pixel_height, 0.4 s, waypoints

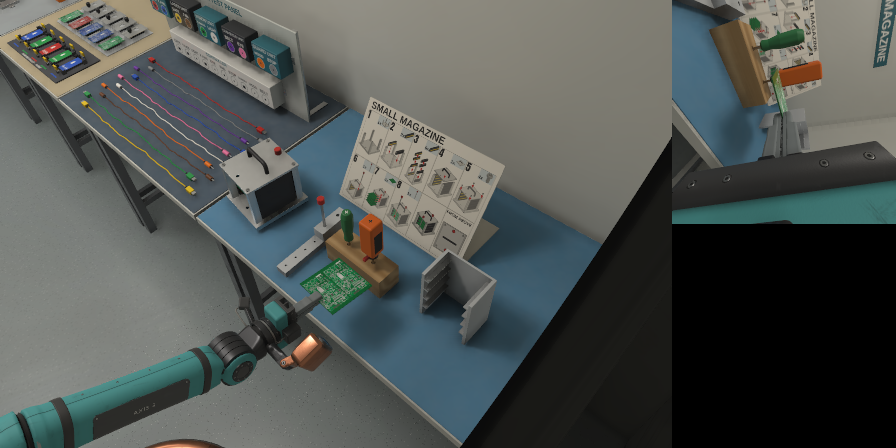R -129 993 636, 74 12 66, 9 -99 8, 1. Base. Camera 1142, -6 76 65, 100 8 0

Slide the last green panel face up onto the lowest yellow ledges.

R248282134501504500501 B500500500
